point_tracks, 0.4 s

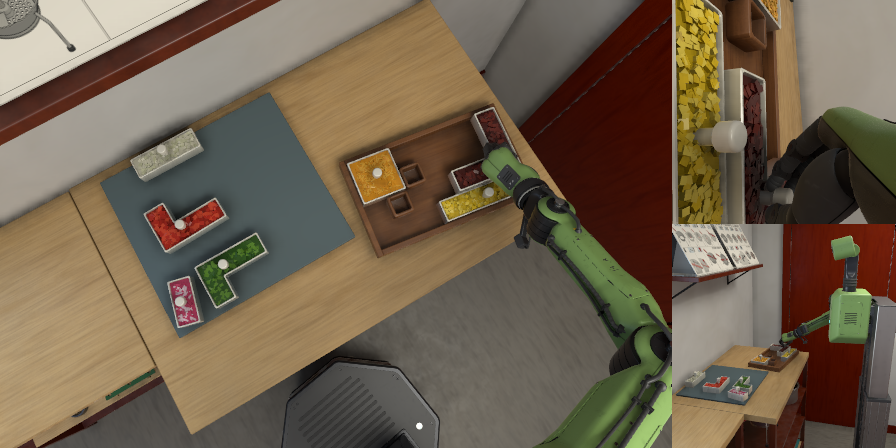R 353 -142 1044, 36 -46 81, -83 -55 6, 11, tips 15 32 124, 24 56 126, 7 60 125, -10 43 56. Base. Camera 1079, 0 -18 -98
0: (497.5, 177.8, 0.947)
1: (509.3, 159.6, 1.043)
2: (496.6, 151.6, 1.045)
3: (0.015, 0.032, 0.124)
4: (0.024, 0.056, 0.126)
5: (0.007, 0.060, 0.125)
6: (-0.010, 0.043, 0.056)
base: (0.000, 0.000, 0.000)

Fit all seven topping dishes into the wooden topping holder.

0: (496.8, 179.6, 0.958)
1: (506.2, 159.4, 1.055)
2: (498.2, 154.3, 1.056)
3: (0.019, 0.052, 0.117)
4: (0.022, 0.045, 0.121)
5: (0.006, 0.049, 0.121)
6: (-0.010, 0.042, 0.057)
